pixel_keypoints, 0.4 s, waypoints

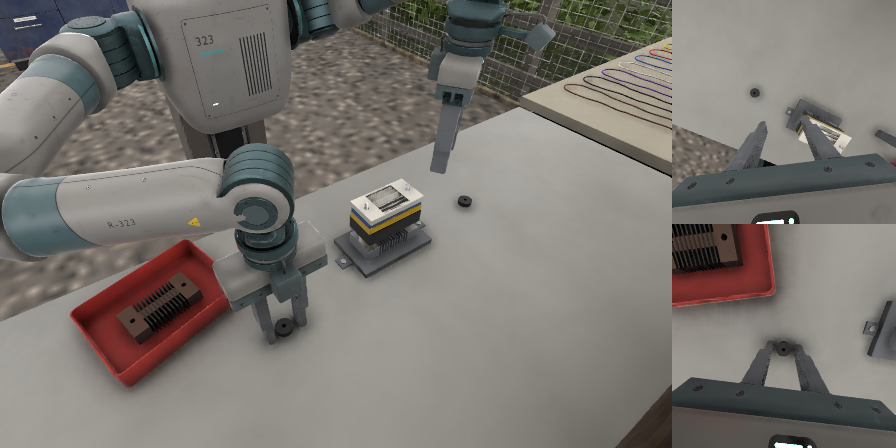R -76 149 557, 0 71 70, 83 -39 40, 40. L 178 -118 625, 0 72 69, -39 64 -66, 64. Base. Camera 512, -1 -72 -70

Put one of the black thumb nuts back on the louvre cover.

R438574500 L649327628637433622626401603 B500500500
